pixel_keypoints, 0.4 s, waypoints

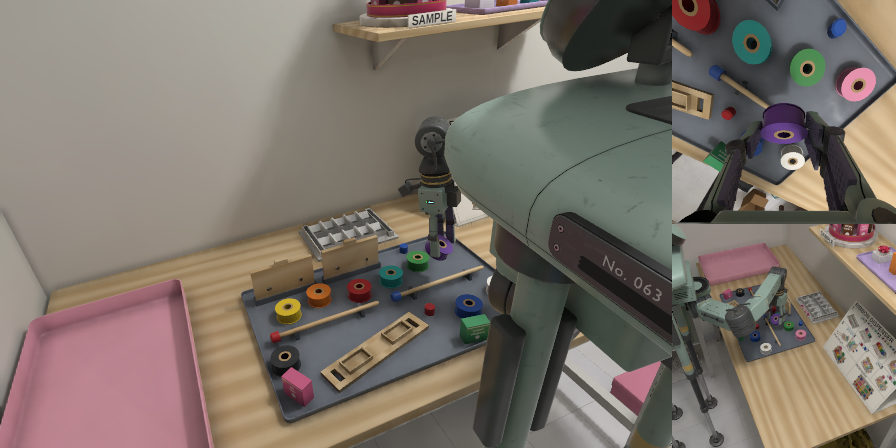R 235 41 987, 16 88 45, 51 -47 72, 54. Base. Camera 668, -7 -86 -51

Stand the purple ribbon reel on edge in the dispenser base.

R570423551556498561559479558 B500500500
